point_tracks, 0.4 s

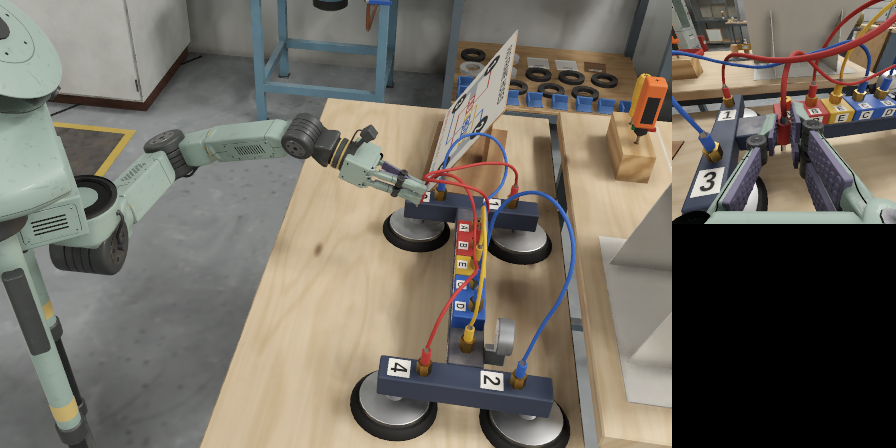R 157 -70 1423, 90 42 -6, -33 60 -73, 13. Base. Camera 1023, 1 -78 -62
0: (359.5, 161.6, 1.431)
1: (417.4, 182.4, 1.436)
2: (413.2, 192.0, 1.411)
base: (0.000, 0.000, 0.000)

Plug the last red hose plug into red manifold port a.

0: (379.3, 175.2, 1.432)
1: (439.5, 189.4, 1.416)
2: (437.1, 195.2, 1.401)
